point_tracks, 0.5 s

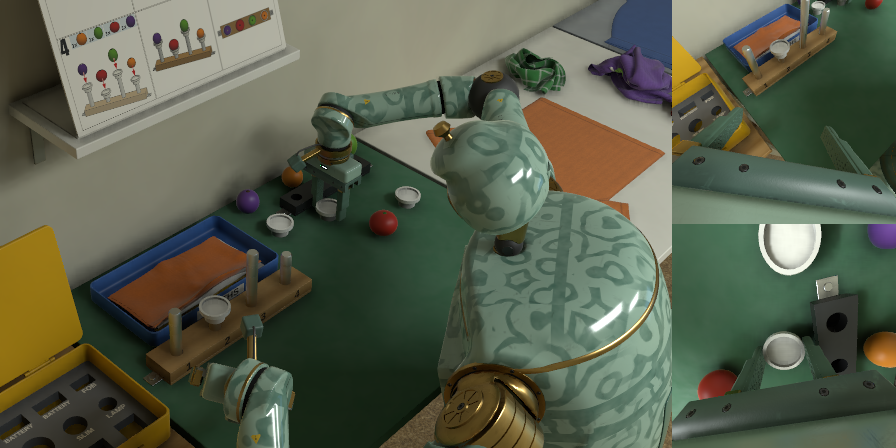R -13 -33 1945, -6 80 60, -75 -44 50, 51. L -141 229 1402, -23 10 97, 94 27 19, 110. Base. Camera 1172, 7 -79 -60
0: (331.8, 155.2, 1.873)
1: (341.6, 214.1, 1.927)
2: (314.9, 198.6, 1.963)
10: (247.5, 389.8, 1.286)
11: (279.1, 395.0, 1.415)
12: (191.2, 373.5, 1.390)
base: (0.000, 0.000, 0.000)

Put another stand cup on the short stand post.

0: (332.7, 147.2, 1.862)
1: (340.7, 205.5, 1.918)
2: (317.6, 192.3, 1.949)
10: (247.4, 389.9, 1.286)
11: (279.1, 395.1, 1.415)
12: (190.9, 373.5, 1.390)
